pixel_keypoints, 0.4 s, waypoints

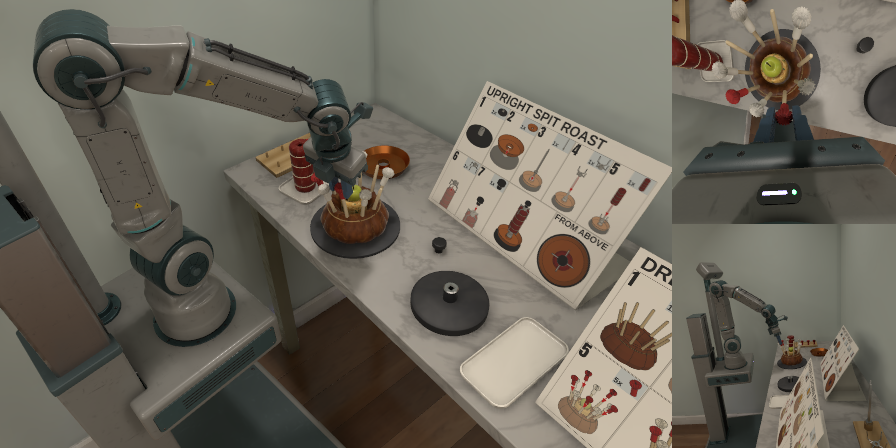R 10 -72 993, 12 51 85, 79 46 -39, 24. Base. Camera 786, -7 -74 -67

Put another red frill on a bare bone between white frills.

R497390508496442506512454509 B500500500
